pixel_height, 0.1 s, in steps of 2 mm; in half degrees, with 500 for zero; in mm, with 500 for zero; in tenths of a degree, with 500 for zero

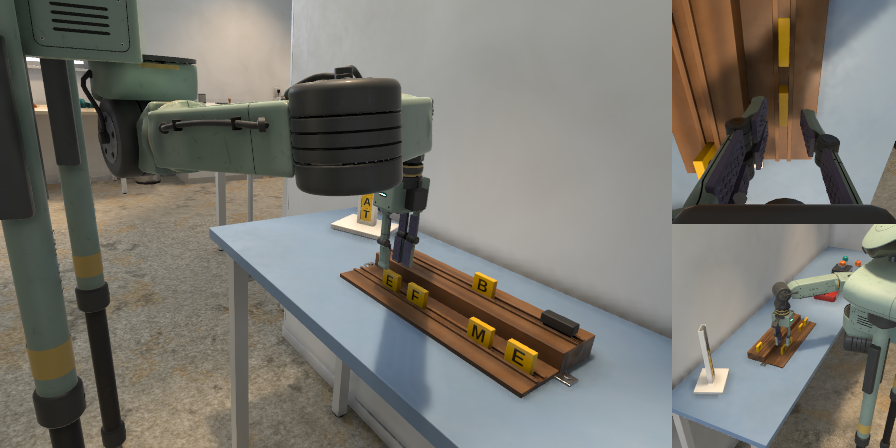R 123 293 714, 0 100 0, -82 0 -57, 32. Base. Camera 1127, 2 32 95, 100 -6 0

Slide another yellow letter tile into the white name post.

R393262410500500500495 B500500500
